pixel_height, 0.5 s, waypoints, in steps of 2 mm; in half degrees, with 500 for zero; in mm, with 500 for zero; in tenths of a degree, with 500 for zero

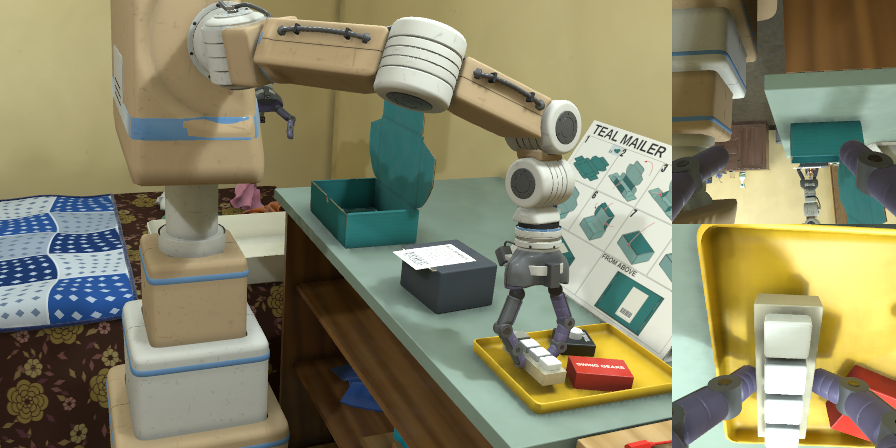R 295 482 854, 6 98 -19, 95 0 32, 29, tips 0 -23 146, 0 23 146. L -137 414 1787, 27 57 -78, 95 0 33, 70, tips 0 44 146, 0 -43 147. Base. Camera 1336, 2 34 94, 100 -5 0

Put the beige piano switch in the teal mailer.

R538323451500500500485t500510496i500484495 L272134461500500500499t500499500i500500500 B500500500
